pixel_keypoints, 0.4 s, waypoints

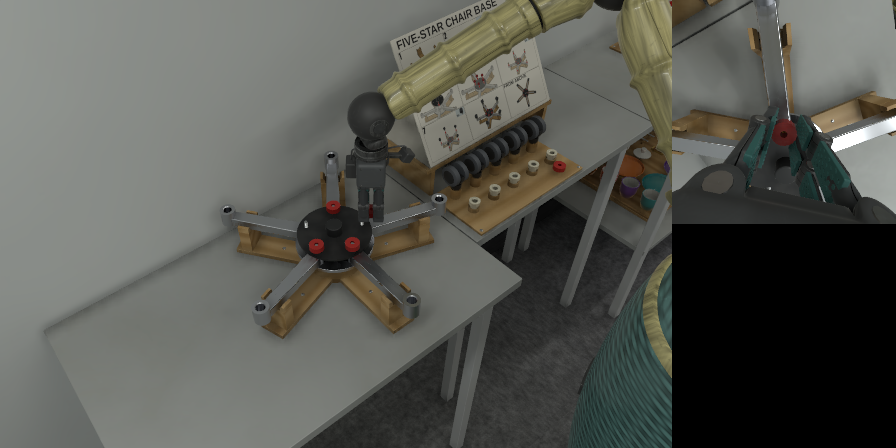R 73 -33 1297, 4 70 71, -6 71 -70, 26. Camera 1033, -4 -70 -71

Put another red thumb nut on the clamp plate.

R532409499532467496533485502
